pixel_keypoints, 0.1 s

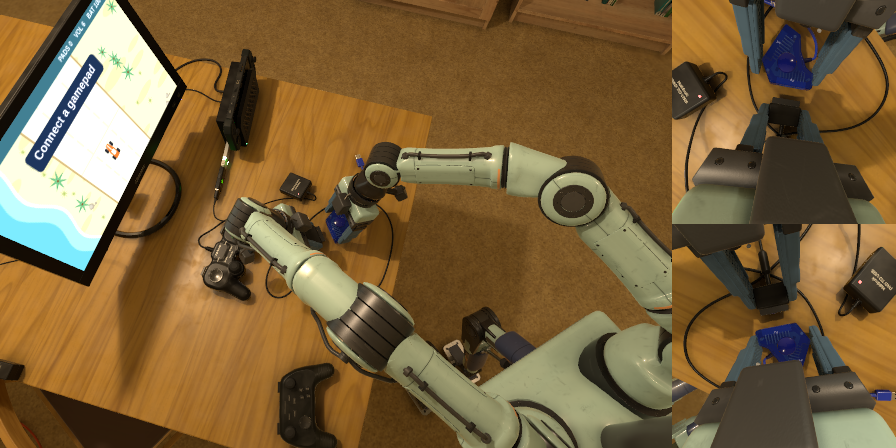R 6 -2 931, -37 46 81, -37 -87 33, 69. L -56 28 919, 43 15 89, 38 86 -33, 43. Camera 893, 2 -36 -93

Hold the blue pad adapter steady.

R524456500508521502495475498 L452506502486530505476500501
